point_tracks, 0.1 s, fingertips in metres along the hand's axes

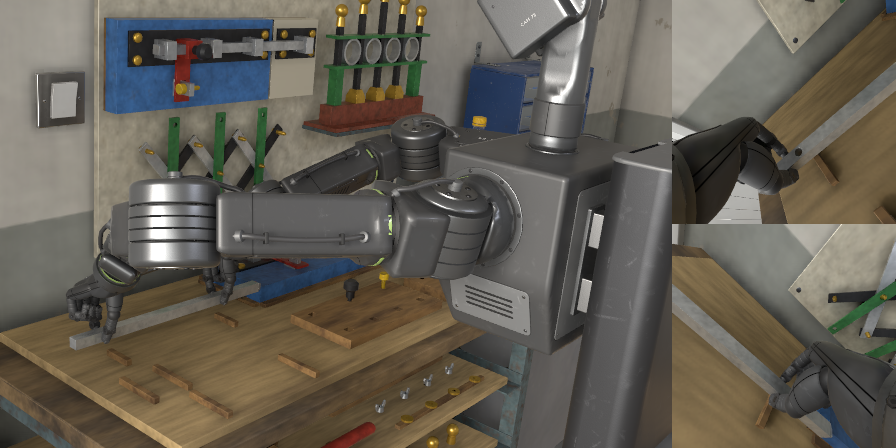R -197 120 1465, -8 95 30, -76 -25 60, 4, tips 13 27 104, 13 50 105, 5 37 56, -8 34 51, -18 33 46. L -348 161 1292, -9 95 30, 76 26 -60, 4, tips 13 -27 104, 14 -51 105, 5 -37 58, -8 -33 51, -18 -33 47. Base. Camera 636, 9 -95 -30
0: (220.3, 226.8, 1.430)
1: (222.3, 296.9, 1.458)
2: (212.6, 292.6, 1.473)
3 thumb: (0.013, 0.027, 0.104)
4 index: (0.013, 0.050, 0.105)
5 middle: (0.005, 0.037, 0.056)
6 ring: (-0.008, 0.034, 0.051)
7 little: (-0.018, 0.033, 0.046)
10: (100.4, 256.0, 1.256)
11: (104.5, 334.7, 1.285)
12: (95.0, 329.3, 1.299)
13 thumb: (0.013, -0.027, 0.104)
14 index: (0.014, -0.051, 0.105)
15 middle: (0.005, -0.037, 0.058)
16 ring: (-0.008, -0.033, 0.051)
17 little: (-0.018, -0.033, 0.047)
base: (0.000, 0.000, 0.000)

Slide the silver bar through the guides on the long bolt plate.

0: (214.8, 205.8, 1.467)
1: (216.1, 274.1, 1.497)
2: (208.2, 270.8, 1.509)
3 thumb: (0.015, 0.045, 0.098)
4 index: (0.017, 0.031, 0.098)
5 middle: (0.005, 0.037, 0.054)
6 ring: (-0.008, 0.034, 0.049)
7 little: (-0.017, 0.033, 0.044)
10: (98.0, 231.2, 1.295)
11: (101.3, 307.8, 1.325)
12: (93.5, 303.7, 1.337)
13 thumb: (0.015, -0.044, 0.098)
14 index: (0.016, -0.034, 0.098)
15 middle: (0.005, -0.037, 0.055)
16 ring: (-0.008, -0.034, 0.050)
17 little: (-0.017, -0.033, 0.045)
